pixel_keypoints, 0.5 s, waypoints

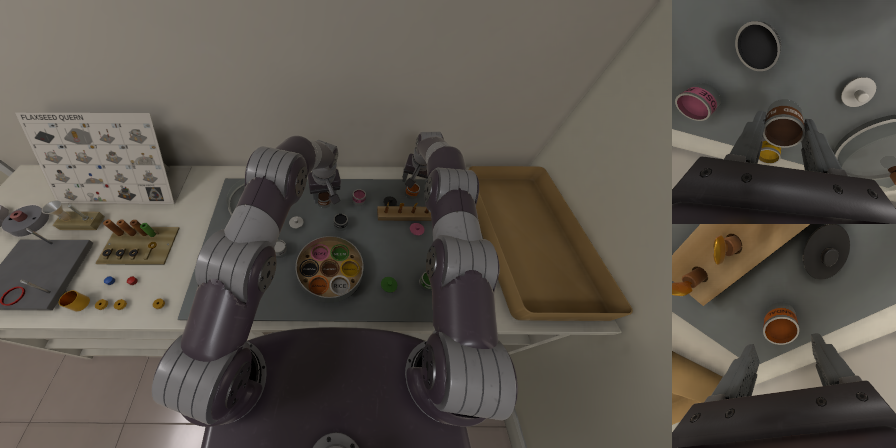R 288 -158 967, 11 31 95, -93 -31 21, 68. L -40 -91 910, -3 41 91, -98 16 -11, 47. Base. Head 0 55. Camera 786, 0 -57 -82

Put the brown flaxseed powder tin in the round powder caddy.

R585408499 L491505335482533354500526356 B500500500
